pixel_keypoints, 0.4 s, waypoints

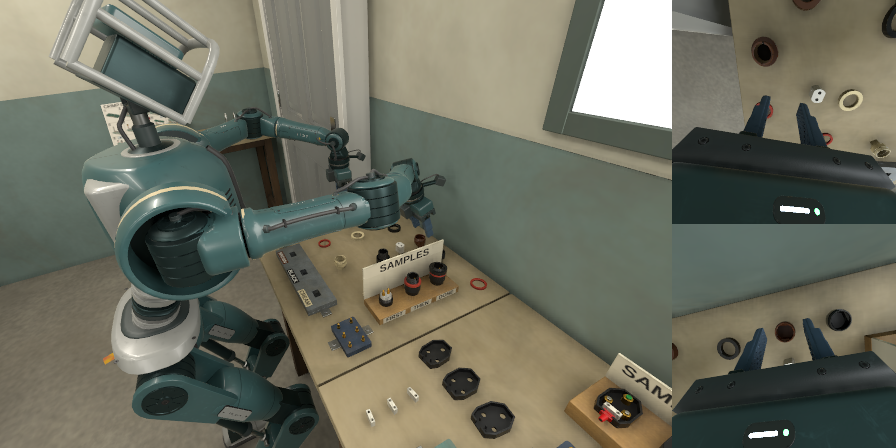R 257 11 958, 38 70 60, 42 45 -79, 52. L 22 -88 1121, 8 84 53, 28 49 -82, 38. Base. Camera 598, -8 -85 -53

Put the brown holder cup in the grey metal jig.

R574475522576510520591527521 L503412500 B500500500
